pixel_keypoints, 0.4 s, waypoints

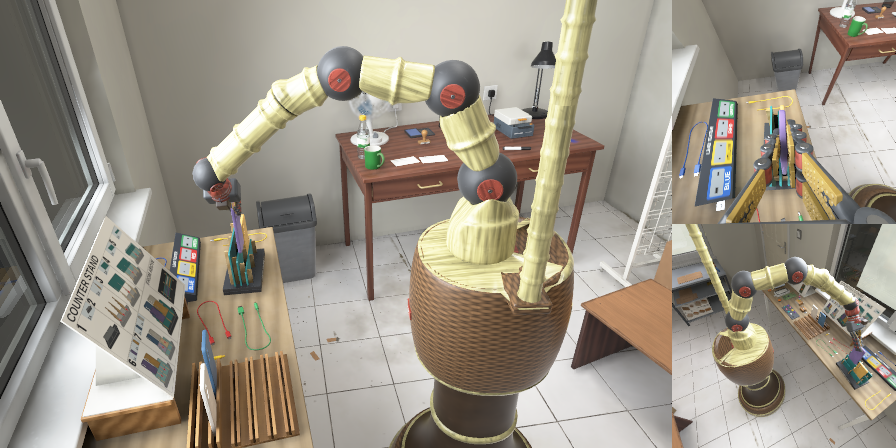R -306 -50 1459, 1 26 97, 100 -9 1, 7. Base. Camera 871, -6 -86 -51

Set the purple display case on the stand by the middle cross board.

R391477519397494517402493517 B500500500
